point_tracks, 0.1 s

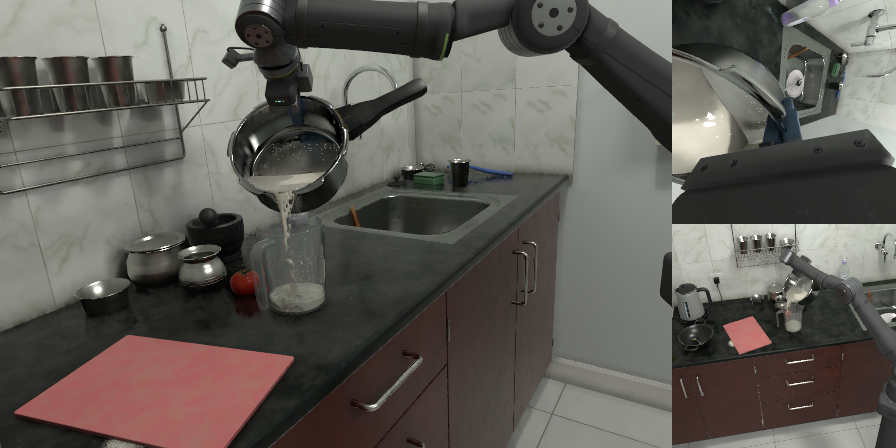R -71 -202 908, 16 46 88, 5 -89 45, 3. Camera 528, -8 -96 -28
0: (280.3, 68.2, 0.803)
1: (296.5, 120.1, 0.903)
2: (297.6, 110.4, 0.913)

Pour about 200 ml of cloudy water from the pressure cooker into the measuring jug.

0: (279.7, 64.8, 0.800)
1: (296.5, 117.3, 0.899)
2: (297.4, 108.8, 0.909)
